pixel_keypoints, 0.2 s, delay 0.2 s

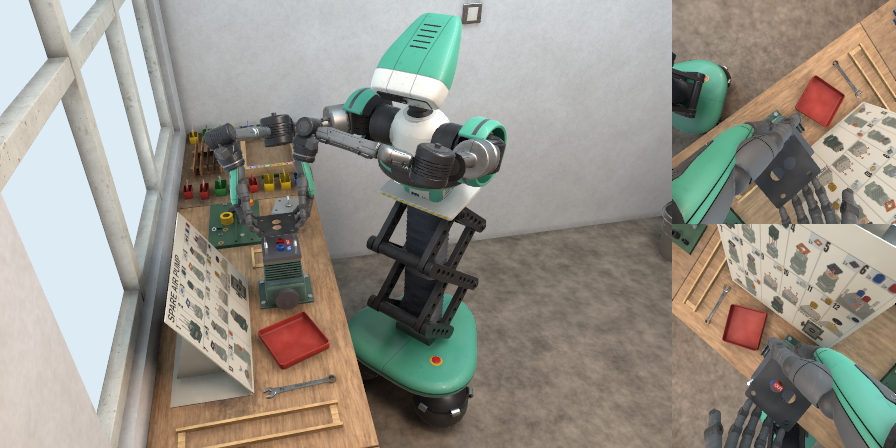R -177 -39 1469, 86 47 22, -50 85 17, 10, tips 68 88 86, 30 110 120, 6 117 127, -18 110 121, -41 93 105. L -143 -42 1469, -74 67 3, -64 -70 -30, 10, tips 69 -88 87, 29 -109 120, 6 -116 127, -18 -109 121, -42 -93 104. Base. Camera 1057, -4 -83 -56

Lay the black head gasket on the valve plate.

R395457493439483494434494493t500500500i497492502m500499500r500496501l501497500 L481442494443483493449492491t499501500i499504500m500501501r501504501l502507502 B500500500
